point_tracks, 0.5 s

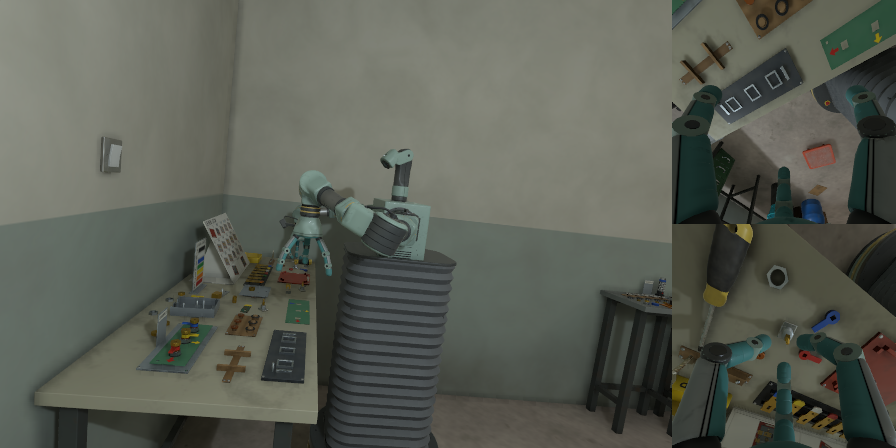R -218 176 2050, -12 99 11, 10 12 -99, 35, tips 0 -25 146, 22 13 146, -22 13 146. L -94 125 1110, -11 99 11, -5 -12 99, 142, tips 0 82 147, 71 -41 147, -71 -41 147. Base. Camera 488, 11 -99 -11
0: (297.7, 233.5, 2.037)
1: (295.5, 254.0, 2.077)
2: (295.4, 256.0, 2.023)
3: (0.000, -0.025, 0.146)
4: (0.022, 0.013, 0.146)
5: (-0.022, 0.013, 0.146)
10: (307.7, 225.1, 1.097)
11: (304.3, 259.1, 1.190)
12: (302.7, 271.5, 1.030)
13: (0.000, 0.082, 0.147)
14: (0.071, -0.041, 0.147)
15: (-0.071, -0.041, 0.147)
base: (0.000, 0.000, 0.000)

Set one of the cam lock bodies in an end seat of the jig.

0: (297.8, 235.0, 2.033)
1: (295.1, 255.4, 2.073)
2: (296.1, 257.5, 2.020)
4: (0.021, 0.012, 0.147)
5: (-0.021, 0.012, 0.147)
10: (307.7, 225.1, 1.097)
11: (304.3, 259.1, 1.191)
12: (302.7, 271.5, 1.030)
